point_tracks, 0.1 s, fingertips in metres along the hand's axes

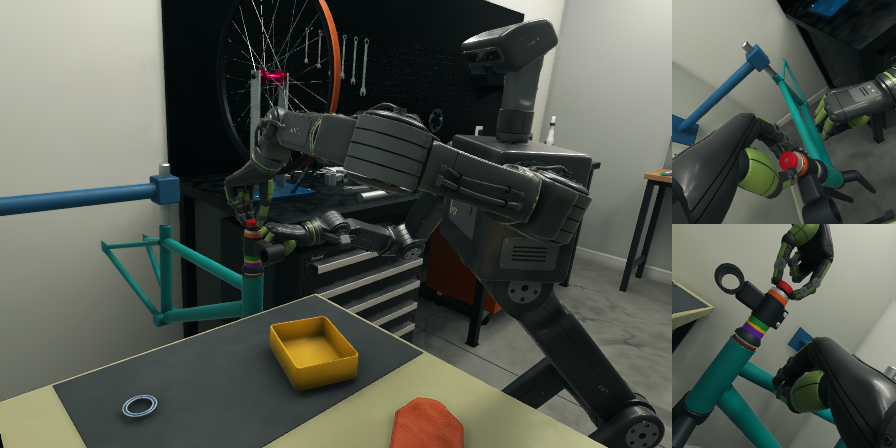R -180 90 1052, -65 74 -18, -55 -62 -56, 0, tips 15 42 123, 22 51 126, 4 50 125, -12 51 122, -28 53 109. L -168 -6 931, -7 96 28, 71 24 -66, 19, tips 15 -31 124, 24 -65 125, 6 -64 125, -10 -42 56, -22 -42 51. Base. Camera 414, 6 -96 -28
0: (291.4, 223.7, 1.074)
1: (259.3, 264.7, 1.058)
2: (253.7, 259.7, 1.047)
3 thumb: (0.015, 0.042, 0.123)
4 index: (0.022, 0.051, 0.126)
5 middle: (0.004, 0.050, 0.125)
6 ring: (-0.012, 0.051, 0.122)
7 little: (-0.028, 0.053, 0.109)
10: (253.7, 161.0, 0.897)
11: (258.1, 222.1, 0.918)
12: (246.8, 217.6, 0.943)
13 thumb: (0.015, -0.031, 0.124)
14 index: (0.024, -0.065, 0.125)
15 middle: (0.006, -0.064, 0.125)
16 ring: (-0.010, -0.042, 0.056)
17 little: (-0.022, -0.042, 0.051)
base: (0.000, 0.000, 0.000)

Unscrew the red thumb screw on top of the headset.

0: (291.3, 223.7, 1.074)
1: (259.2, 264.7, 1.058)
2: (253.6, 259.7, 1.047)
3 thumb: (0.015, 0.044, 0.123)
4 index: (0.022, 0.048, 0.125)
5 middle: (0.004, 0.049, 0.125)
7 little: (-0.028, 0.054, 0.109)
10: (253.2, 161.0, 0.897)
11: (257.0, 220.7, 0.927)
12: (247.0, 218.7, 0.935)
13 thumb: (0.017, -0.052, 0.117)
14 index: (0.022, -0.053, 0.122)
15 middle: (0.005, -0.053, 0.121)
16 ring: (-0.011, -0.042, 0.056)
